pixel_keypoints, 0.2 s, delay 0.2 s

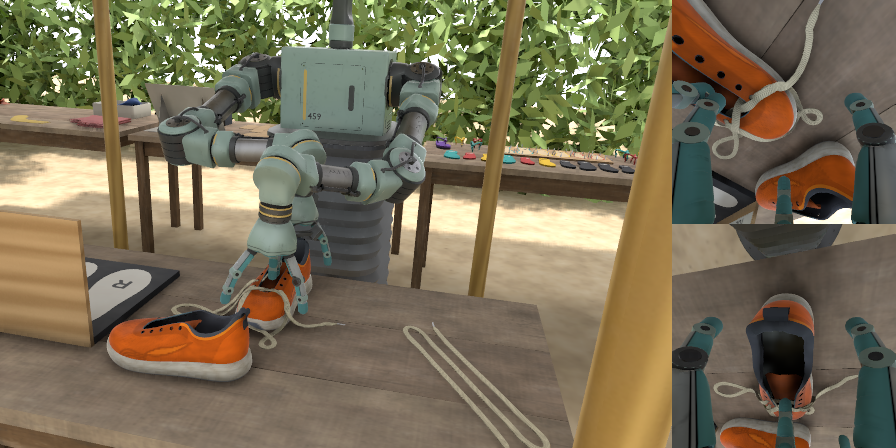R -99 74 1200, -14 93 33, 63 34 -70, 142, tips 0 -82 146, 71 41 147, -68 41 148. L -131 129 1040, -13 93 34, 86 28 -43, 142, tips 0 81 147, 69 -39 147, -71 -41 146. Base. Camera 535, 5 -95 -32

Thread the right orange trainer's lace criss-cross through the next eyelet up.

R464451491436510491479551490t500499500i500500500m487506494 L440488491470598492401557492t500500500i512495494m500500500 B500500500
